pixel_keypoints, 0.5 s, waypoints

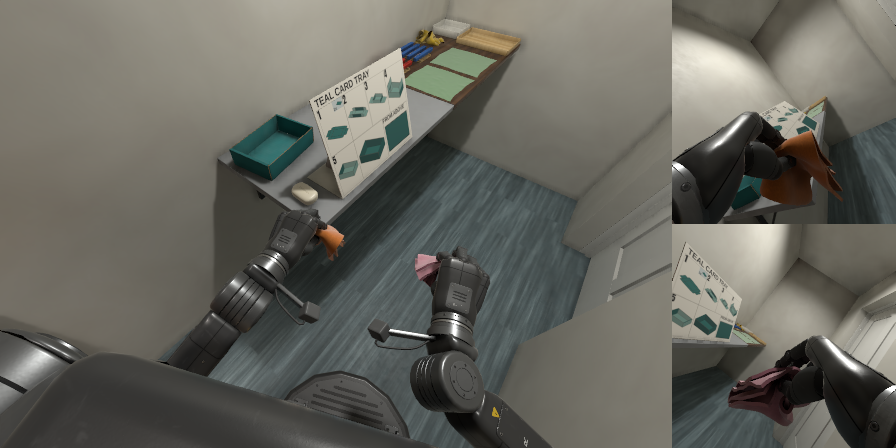R 212 79 529, 28 -15 95, 25 -94 -22, 1, tips 12 40 123, 27 54 126, 3 59 127, -13 52 122, -27 51 109. L -35 12 580, 32 -8 94, -31 93 18, 3, tips 18 -36 125, 21 -55 127, 3 -53 126, -12 -47 121, -28 -49 110. Base. Head 14 52. Camera 1431, 0 -61 -79

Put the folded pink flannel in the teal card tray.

R616594498606566497609554499t507533483i492482491m502488494r500498499l500500500 L457518497482512497484503499t502462481i498524489m502512494r499500500l500500500 B510522500
